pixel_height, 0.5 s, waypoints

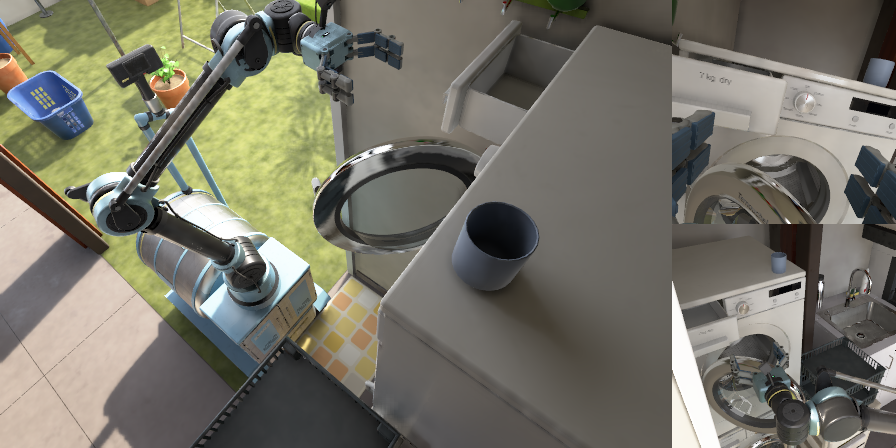R 44 413 578, 70 0 -71, -71 0 -70, 120. Camera 1168, -6 84 54, 100 7 0

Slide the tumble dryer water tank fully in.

R408072749500502500439
